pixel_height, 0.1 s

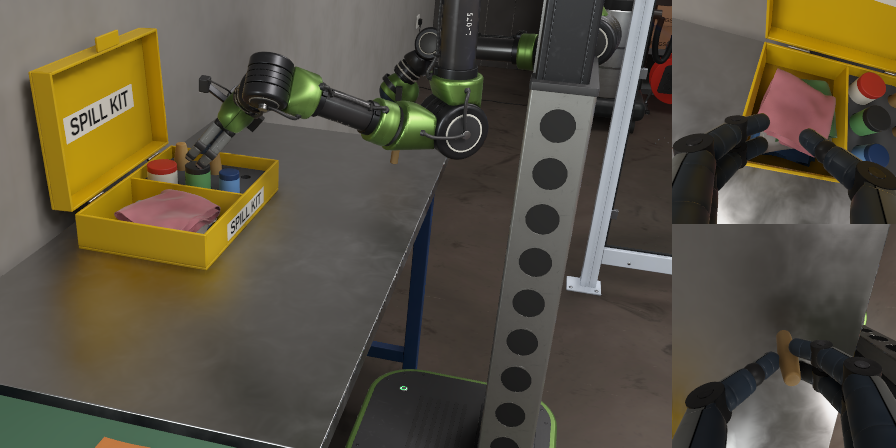R 167 629 1814, 0 100 -1, 99 0 -11, 8, tips 0 -12 145, 12 13 146, -12 14 147. L -220 512 1355, -62 76 18, 16 -10 98, 26, tips 0 22 145, 12 -21 147, -12 -21 146. Base. Camera 713, 2 43 90, 100 -4 0

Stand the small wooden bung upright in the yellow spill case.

R387125112500492500492t500509496i500492497m500490496 L200151202500500500501t500501500i500500500m500500500 B500500500
